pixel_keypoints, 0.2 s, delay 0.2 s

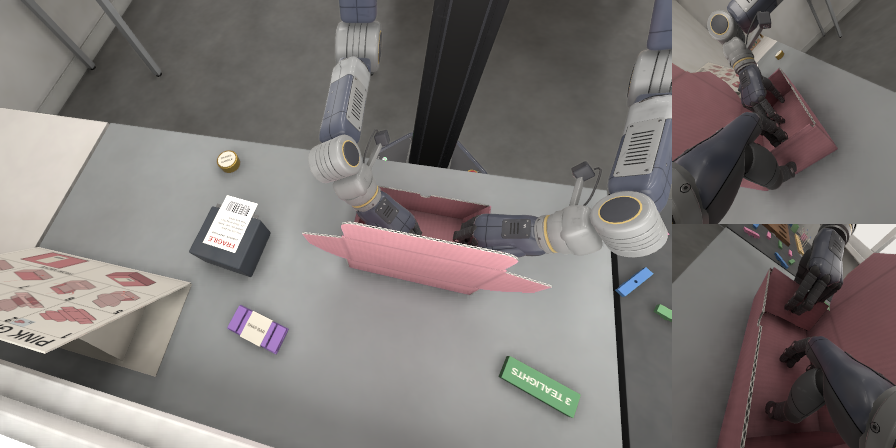R 123 20 700, 12 39 91, 81 50 -32, 64, tips 16 6 124, 24 86 126, 6 84 125, -10 41 64, -21 40 58. L 272 39 638, -3 38 92, 97 25 -7, 21, tips 16 -29 124, 23 -65 124, 6 -65 123, -10 -43 55, -22 -41 54. Base. Camera 682, -11 -38 -92

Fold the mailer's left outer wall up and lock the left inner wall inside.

R559480525541502519572529523t499502500i500499499m500500500r500500500l500500500 L677497493647530499635525495t501479494i499507498m500506499r500501505l501500500
